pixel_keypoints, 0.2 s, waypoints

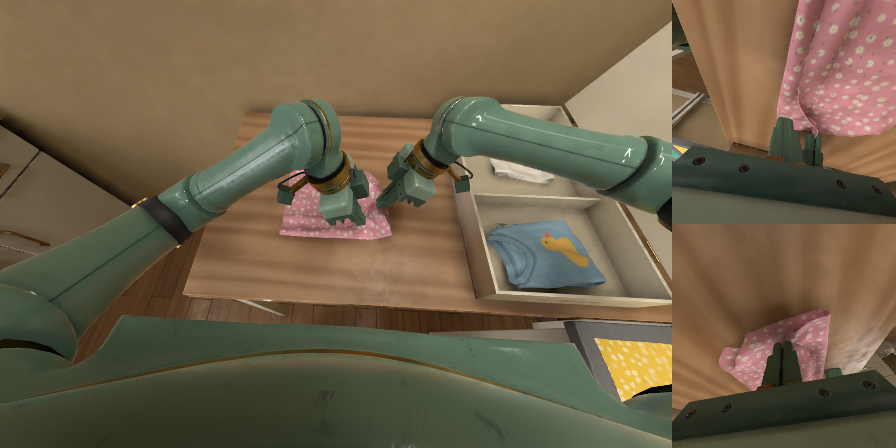R 103 -49 495, -43 46 78, -4 85 -53, 2. L 46 -10 447, 41 50 76, 7 -85 52, 0. Base. Head 3 64. Camera 459, 0 -44 -90

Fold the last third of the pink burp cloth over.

R585402543547458521549471507 L502441540525489535525504529 B500500500
